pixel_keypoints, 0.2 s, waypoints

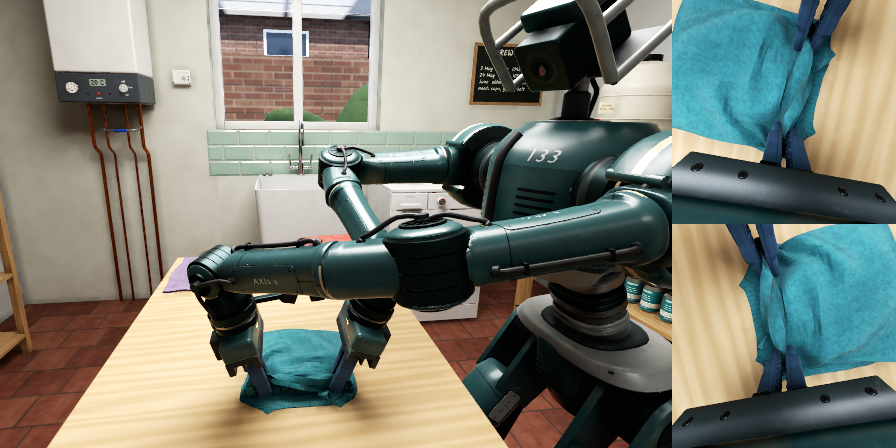R 2 253 645, -36 90 25, -13 -32 94, 7. L -114 255 632, 26 90 35, 14 32 -94, 7. Base. Camera 1230, 1 -97 -26

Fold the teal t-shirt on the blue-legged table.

R528640506501740509499726502 L403649504428748507429733500 B500500500
